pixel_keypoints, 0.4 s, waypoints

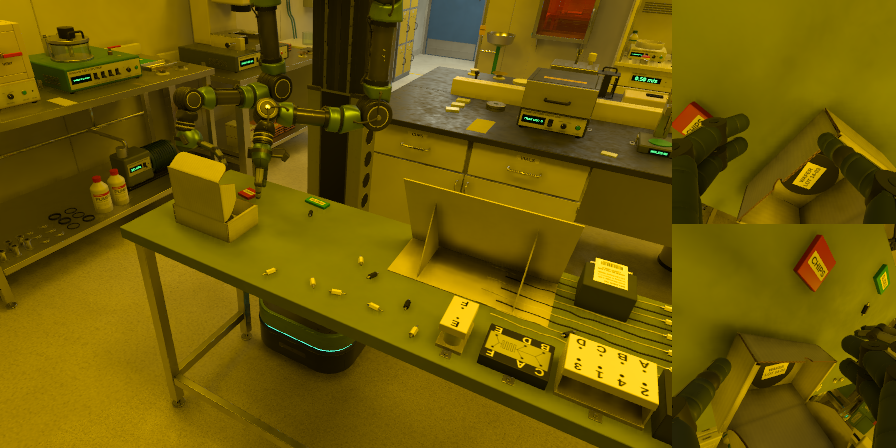R -423 -175 1495, 50 85 15, 87 -48 -13, 98, tips 0 -57 147, 12 58 148, -12 58 147. L -243 -114 1437, -15 84 52, 6 53 -85, 61, tips 0 39 145, 12 -38 147, -12 -40 147. Base. Camera 1608, 4 -85 -52

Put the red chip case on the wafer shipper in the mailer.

R368373499370433500399411522t500501499i500496499m500497500 L446393517440450522446435515t500500500i500501501m500503500 B500500500
